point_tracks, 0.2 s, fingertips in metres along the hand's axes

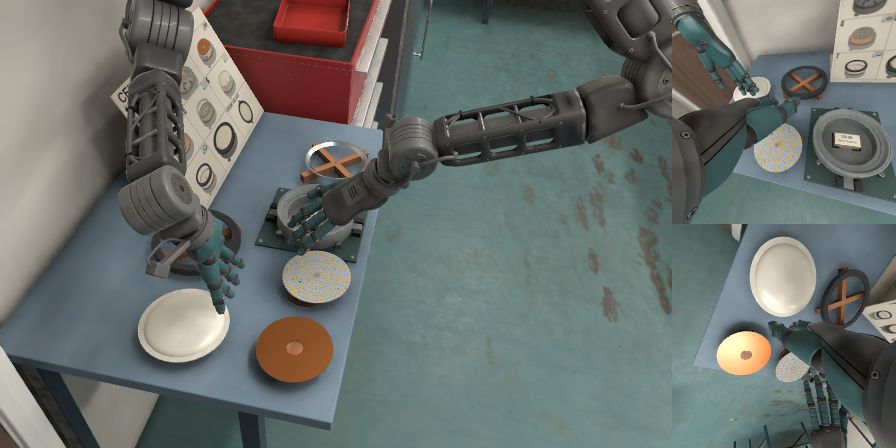R -117 90 863, 83 44 34, -46 21 86, 39, tips 68 88 87, 33 135 105, 6 149 108, -22 140 103. L 13 -6 1001, 1 43 90, 93 -33 15, 40, tips 68 -88 86, 33 -137 103, 6 -148 108, -22 -139 103. Base. Camera 825, 5 -72 -69
0: (187.4, 248.6, 0.822)
1: (265.7, 278.9, 0.837)
2: (252.7, 283.3, 0.888)
3 thumb: (0.068, 0.088, 0.087)
4 index: (0.033, 0.135, 0.105)
5 middle: (0.006, 0.149, 0.108)
6 ring: (-0.022, 0.140, 0.103)
10: (342.7, 186.7, 0.893)
11: (357.8, 214.0, 1.005)
12: (326.8, 225.0, 0.996)
13 thumb: (0.068, -0.088, 0.086)
14 index: (0.033, -0.137, 0.103)
15 middle: (0.006, -0.148, 0.108)
16 ring: (-0.022, -0.139, 0.103)
base: (0.000, 0.000, 0.000)

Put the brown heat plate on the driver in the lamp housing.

0: (189.6, 249.5, 0.824)
1: (265.3, 282.3, 0.843)
2: (256.1, 285.2, 0.882)
3 thumb: (0.064, 0.091, 0.086)
4 index: (0.031, 0.121, 0.115)
5 middle: (0.006, 0.139, 0.116)
6 ring: (-0.021, 0.132, 0.109)
10: (345.6, 201.0, 0.863)
11: (360.5, 220.0, 0.980)
12: (330.7, 236.0, 0.971)
13 thumb: (0.069, -0.087, 0.086)
14 index: (0.033, -0.138, 0.102)
16 ring: (-0.022, -0.140, 0.103)
